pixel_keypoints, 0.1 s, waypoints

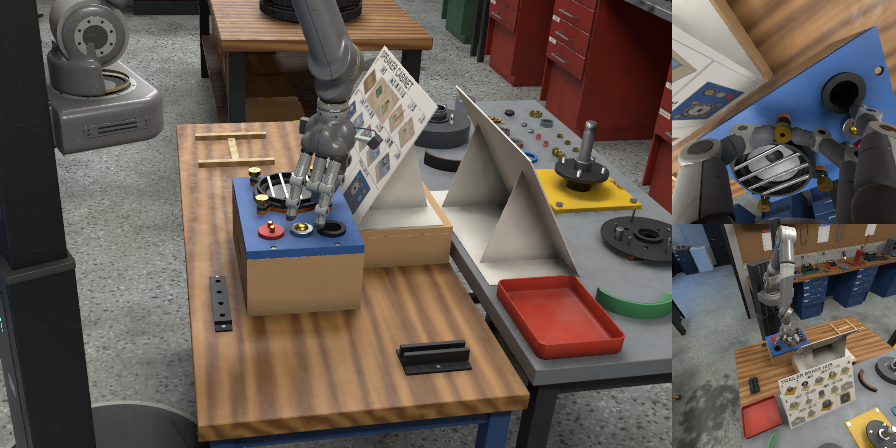R -18 -57 1638, -6 86 50, -42 43 -80, 18, tips 0 -24 158, 30 94 177, 0 18 159, -30 95 176. Base. Camera 1694, 5 -88 -47

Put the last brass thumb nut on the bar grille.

R494376502492454498488461504t500507497i500500500m500489495r500500500 B501500500
